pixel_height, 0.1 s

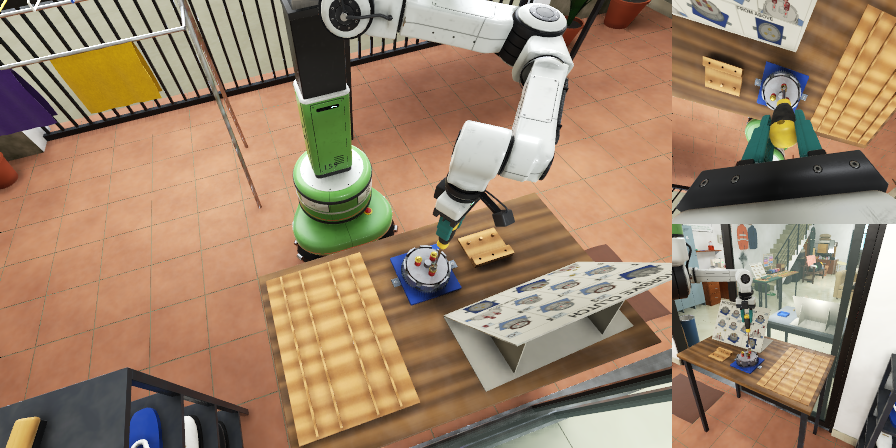R 196 610 392, 0 100 0, -70 0 -72, 31. Base. Camera 884, -6 83 56, 100 7 0

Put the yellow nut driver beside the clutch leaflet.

R449224282500500500494 B500500500
